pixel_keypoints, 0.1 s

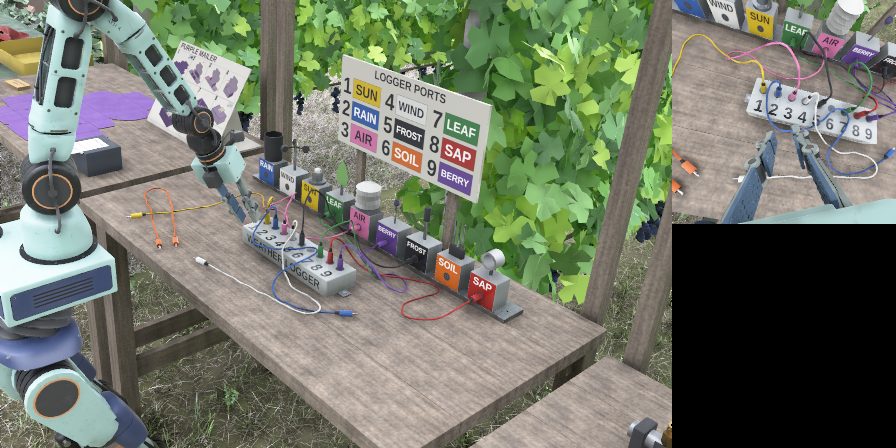R -209 -25 1778, 32 69 65, 90 -2 -43, 28. Base. Camera 922, 5 -89 -45

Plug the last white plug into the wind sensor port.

R386423496390487491410483498 B500500500
